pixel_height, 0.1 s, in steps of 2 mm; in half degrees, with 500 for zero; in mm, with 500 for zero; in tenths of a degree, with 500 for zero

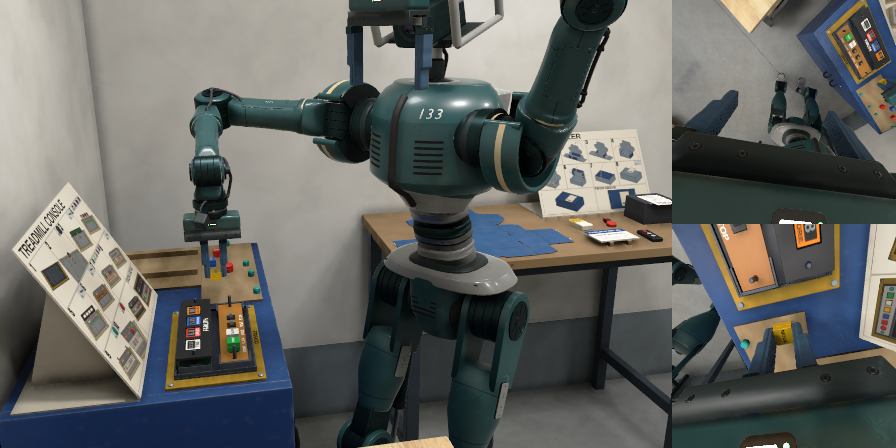R -256 492 1280, 0 100 1, -98 0 -19, 21. L 72 86 974, 0 100 0, -72 0 70, 110. Base. Camera 1472, -1 30 96, 100 2 0

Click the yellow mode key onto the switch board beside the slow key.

R218279490499500500479 L387078693500500500500
